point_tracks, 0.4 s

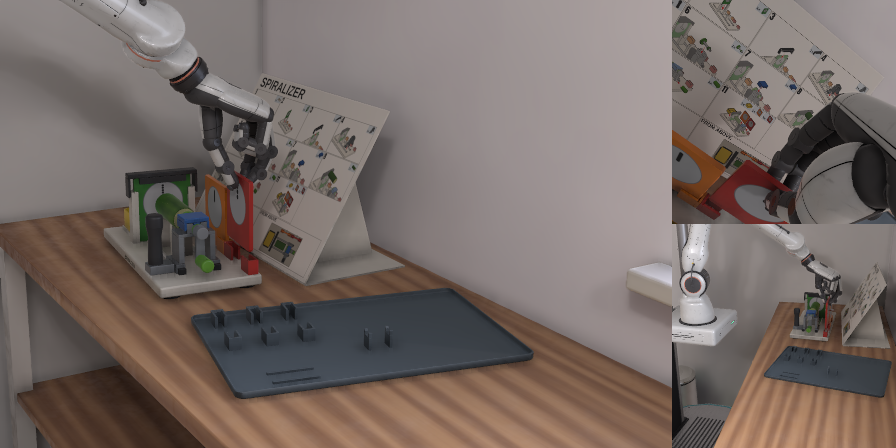R -163 -79 1829, 5 95 32, 88 -19 44, 2, tips 21 55 176, 33 79 178, 9 77 178, -14 60 79, -31 60 72. Base. Camera 1450, 2 -96 -29
0: (232.9, 106.1, 1.791)
1: (232.4, 177.2, 1.824)
2: (244.3, 175.0, 1.834)
3: (0.021, 0.055, 0.176)
4: (0.033, 0.079, 0.178)
5: (0.009, 0.077, 0.178)
6: (-0.014, 0.060, 0.079)
7: (-0.031, 0.060, 0.072)
base: (0.000, 0.000, 0.000)

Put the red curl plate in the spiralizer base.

0: (233.1, 114.6, 1.795)
1: (233.1, 185.4, 1.828)
2: (244.0, 183.3, 1.837)
3: (0.024, 0.079, 0.167)
4: (0.031, 0.067, 0.173)
5: (0.008, 0.066, 0.172)
6: (-0.014, 0.059, 0.080)
